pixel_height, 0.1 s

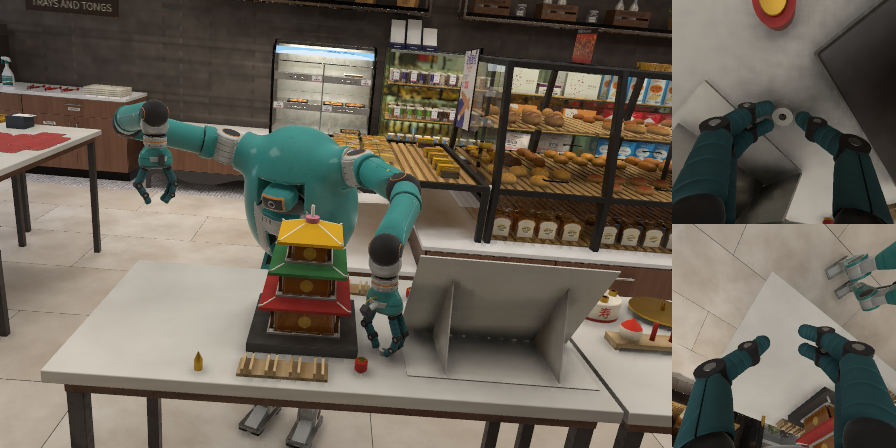R -465 465 1477, 0 100 0, 78 0 63, 31, tips 0 -24 145, 12 23 146, -12 24 146. L 163 656 1101, 9 100 -1, -75 7 66, 23, tips 0 21 145, 12 -19 146, -12 -19 146. Base. Camera 678, 3 32 95, 100 -8 0

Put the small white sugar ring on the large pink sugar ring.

R155197213500500500501t500499500i500500500m500500500 L383346018500500500492t500497500i500505500m500505500 B500500500
